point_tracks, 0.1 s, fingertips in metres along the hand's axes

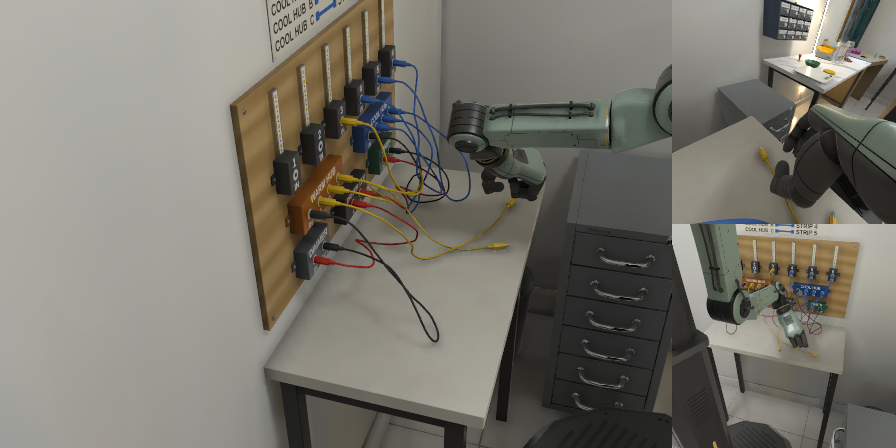R 348 -67 1417, -1 55 84, 99 -8 7, 8, tips 22 37 129, 24 75 131, 8 53 89, -14 48 80. Base. Camera 780, -6 -85 -53
0: (520.6, 152.5, 1.317)
1: (500.1, 190.5, 1.416)
2: (513.5, 189.4, 1.418)
3 thumb: (0.022, 0.037, 0.129)
4 index: (0.024, 0.075, 0.131)
5 middle: (0.008, 0.053, 0.089)
6 ring: (-0.014, 0.048, 0.080)
base: (0.000, 0.000, 0.000)

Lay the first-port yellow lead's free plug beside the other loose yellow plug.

0: (523.4, 158.3, 1.342)
1: (505.8, 195.3, 1.442)
2: (519.3, 194.6, 1.442)
4 index: (0.023, 0.075, 0.131)
